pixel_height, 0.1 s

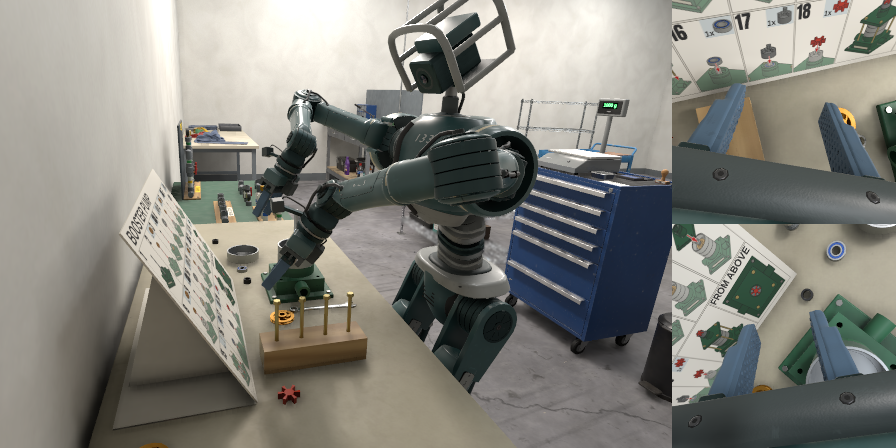R -181 304 1089, -48 88 5, 38 16 91, 43. L -112 360 800, -58 81 7, 13 0 99, 62. Base. Camera 523, 1 29 96, 100 -4 0

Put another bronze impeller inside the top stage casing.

R261214206493533493499 L280280131500493500512 B500500500
